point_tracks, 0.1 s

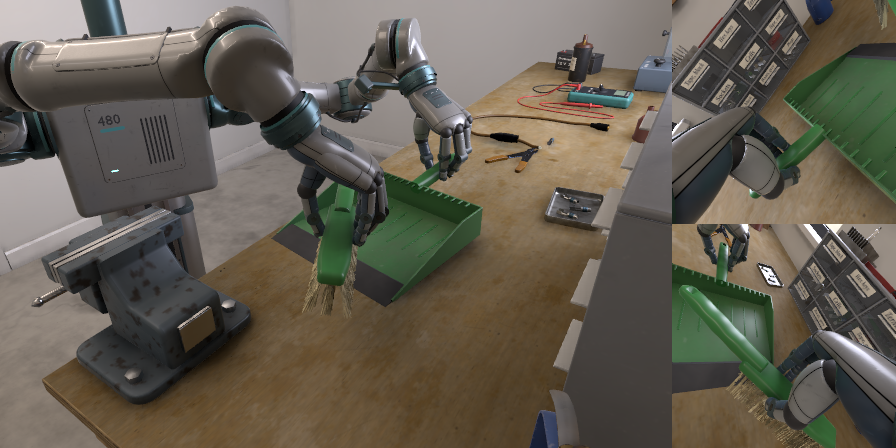R 9 2 572, -4 86 52, 100 0 9, 31, tips 15 20 122, 21 67 123, 4 65 123, -12 62 119, -28 62 108. L 174 -92 807, 13 86 50, -55 -36 76, 17, tips 16 -30 122, 21 -62 123, 4 -60 123, -13 -58 120, -27 -59 108. Camera 395, -3 -87 -50
0: (348.2, 129.0, 0.510)
1: (320.9, 225.0, 0.569)
2: (363.5, 224.8, 0.574)
3: (0.015, 0.020, 0.122)
4: (0.021, 0.067, 0.123)
5: (0.004, 0.065, 0.123)
6: (-0.012, 0.062, 0.119)
7: (-0.028, 0.062, 0.108)
10: (436.8, 98.4, 0.747)
11: (430.5, 165.8, 0.820)
12: (446.1, 171.7, 0.793)
13: (0.016, -0.030, 0.122)
14: (0.021, -0.062, 0.123)
15: (0.004, -0.060, 0.123)
16: (-0.013, -0.058, 0.120)
17: (-0.027, -0.059, 0.108)

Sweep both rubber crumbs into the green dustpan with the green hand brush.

0: (336.6, 128.4, 0.520)
1: (312.3, 223.7, 0.576)
2: (341.1, 222.6, 0.585)
3: (0.017, 0.044, 0.115)
4: (0.020, 0.054, 0.120)
5: (0.004, 0.060, 0.121)
6: (-0.012, 0.057, 0.118)
10: (442.9, 103.8, 0.717)
11: (440.4, 174.8, 0.784)
12: (448.9, 178.9, 0.766)
13: (0.016, -0.053, 0.113)
14: (0.020, -0.051, 0.120)
15: (0.004, -0.056, 0.121)
16: (-0.012, -0.055, 0.119)
